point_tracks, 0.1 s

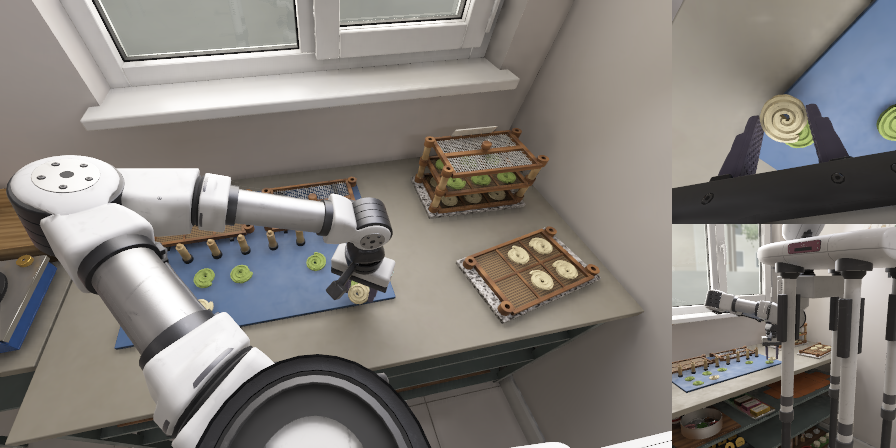R 50 143 640, 0 64 77, -92 -31 25, 44. Base. Head -10 50. Camera 1401, 0 -64 -77
0: (362.4, 259.1, 0.548)
1: (372.7, 295.5, 0.631)
2: (344.4, 284.6, 0.648)
base: (0.000, 0.000, 0.000)
head: (-0.176, 0.878)

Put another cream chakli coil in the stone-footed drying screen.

0: (392.7, 257.2, 0.548)
1: (398.8, 293.6, 0.632)
2: (370.6, 283.0, 0.648)
